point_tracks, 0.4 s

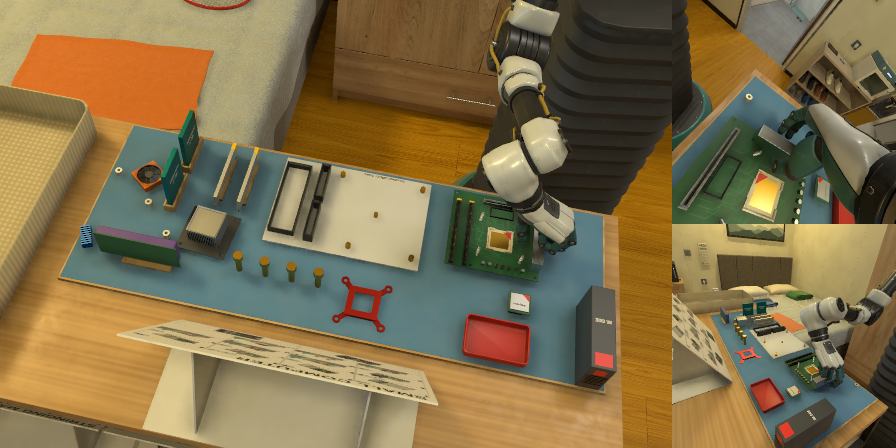R 370 28 1288, -5 55 83, 98 19 -7, 40, tips 15 19 124, 24 74 125, 6 74 125, -10 40 66, -21 39 60. Base. Camera 1113, 5 -55 -83
0: (558.2, 200.3, 1.188)
1: (521.2, 235.1, 1.290)
2: (553.9, 241.5, 1.286)
3: (0.015, 0.019, 0.124)
4: (0.024, 0.074, 0.125)
5: (0.006, 0.074, 0.125)
6: (-0.010, 0.040, 0.066)
7: (-0.021, 0.039, 0.060)
base: (0.000, 0.000, 0.000)

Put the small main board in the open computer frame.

0: (556.5, 203.9, 1.197)
1: (519.7, 238.4, 1.298)
2: (552.5, 244.8, 1.294)
4: (0.024, 0.074, 0.126)
5: (0.006, 0.075, 0.125)
